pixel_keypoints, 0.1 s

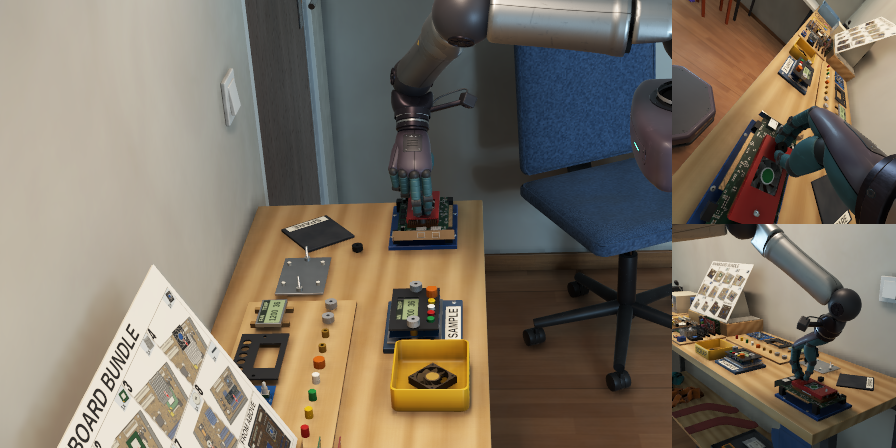R 158 -33 2002, 8 89 45, -12 45 -88, 11, tips 15 36 123, 24 60 124, 6 63 124, -10 42 56, -22 41 51. Base. Camera 1756, -8 -89 -44

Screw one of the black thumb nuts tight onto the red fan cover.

R582381500589469496581474503t503514495i499497499m500493497r500500500l500501500 B500500500
